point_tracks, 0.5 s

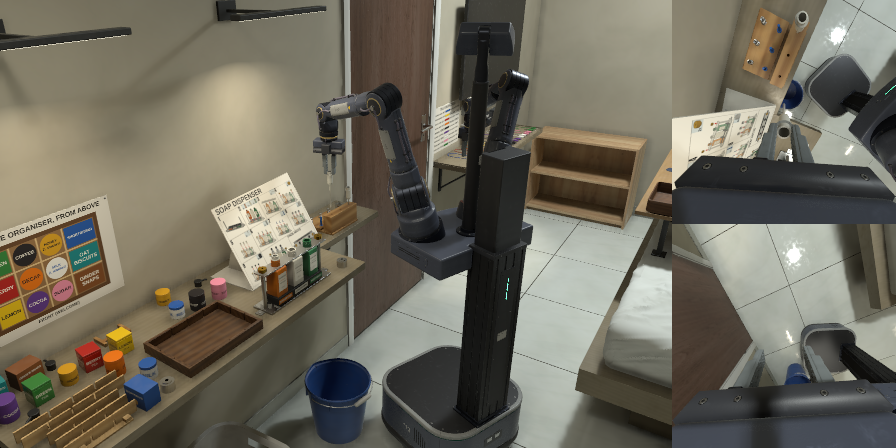R 597 -306 2550, 2 91 41, 59 32 -74, 55. L -23 -199 2132, 2 91 42, 96 10 -27, 19. Base. Camera 982, -2 -91 -41
0: (470.7, 128.3, 2.500)
1: (462.2, 152.6, 2.577)
2: (475.0, 156.5, 2.522)
10: (327.9, 138.7, 2.083)
11: (333.7, 170.2, 2.127)
12: (323.8, 169.4, 2.138)
base: (0.000, 0.000, 0.000)

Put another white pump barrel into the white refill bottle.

0: (470.6, 128.3, 2.500)
1: (462.1, 152.6, 2.577)
2: (475.0, 156.5, 2.522)
10: (314.6, 143.0, 1.949)
11: (318.7, 176.0, 1.999)
12: (313.0, 176.3, 1.998)
